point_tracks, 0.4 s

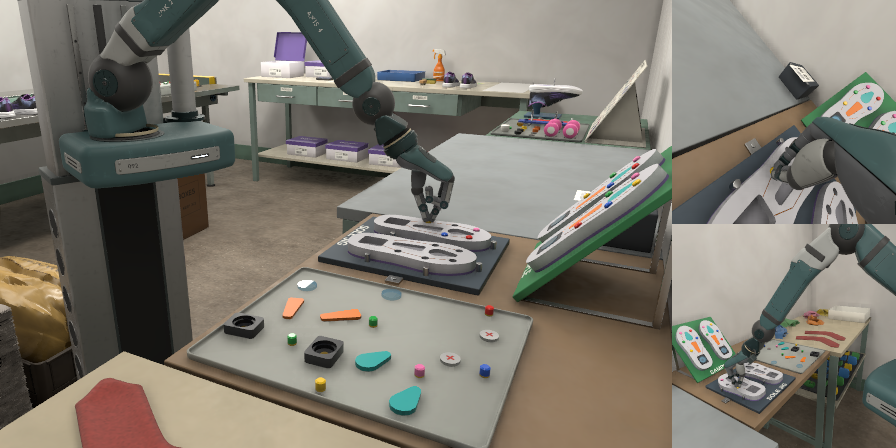R 178 -17 1060, -2 94 34, 98 8 -16, 0, tips 15 42 124, 17 52 125, 6 43 66. Camera 388, 0 -94 -34
0: (433.2, 152.3, 1.019)
1: (422.9, 213.8, 1.061)
2: (433.5, 214.5, 1.058)
3: (0.015, 0.042, 0.124)
4: (0.017, 0.052, 0.125)
5: (0.006, 0.043, 0.066)

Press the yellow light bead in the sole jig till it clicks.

0: (426.1, 149.9, 0.986)
1: (411.1, 212.8, 1.031)
2: (430.2, 214.7, 1.024)
3: (0.015, 0.023, 0.124)
4: (0.015, 0.070, 0.125)
5: (0.006, 0.043, 0.072)
